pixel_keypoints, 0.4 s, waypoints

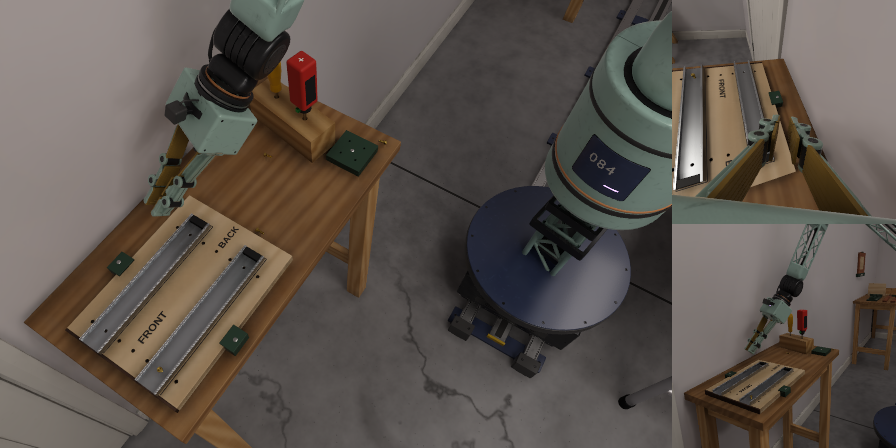R -313 -43 947, -56 67 48, -56 -74 37, 17. Base. Camera 907, 0 -50 -87

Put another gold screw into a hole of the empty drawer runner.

R375339513363409552361383551 B500500500
